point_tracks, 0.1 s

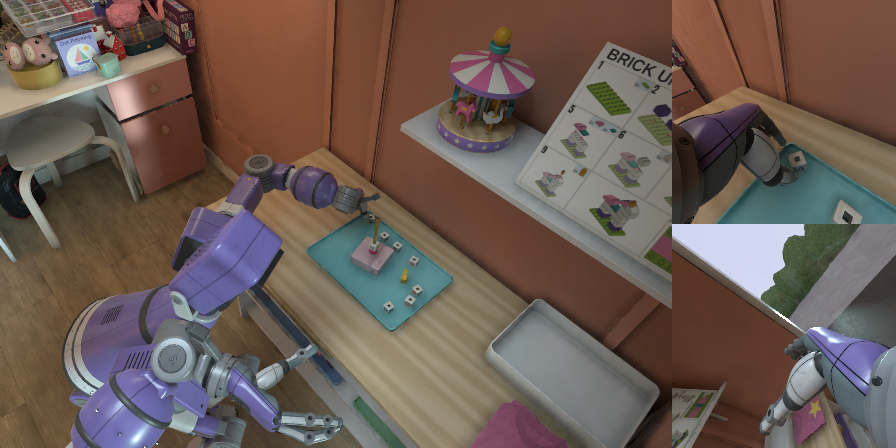R -21 244 716, 94 -18 30, 32 77 -55, 96, tips 15 -12 123, 21 106 124, 4 106 125, -13 107 122. L 99 -38 1565, 37 58 73, 15 73 -66, 24, tips 15 -20 124, 15 -74 126, 7 -43 74, -10 -40 66. Base. Camera 1922, 5 -67 -74
0: (241.6, 408.1, 0.679)
1: (309.5, 349.4, 0.747)
2: (333.1, 423.2, 0.684)
3: (0.015, -0.012, 0.123)
4: (0.021, 0.106, 0.124)
5: (0.004, 0.106, 0.125)
6: (-0.013, 0.107, 0.122)
10: (352.6, 188.4, 1.478)
11: (366.3, 216.2, 1.551)
12: (363.7, 206.7, 1.580)
13: (0.015, -0.020, 0.124)
14: (0.015, -0.074, 0.126)
15: (0.007, -0.043, 0.074)
16: (-0.010, -0.040, 0.066)
base: (0.000, 0.000, 0.000)

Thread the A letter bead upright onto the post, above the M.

10: (356.3, 192.8, 1.493)
11: (369.5, 220.0, 1.566)
12: (366.9, 210.5, 1.595)
16: (-0.010, -0.040, 0.065)
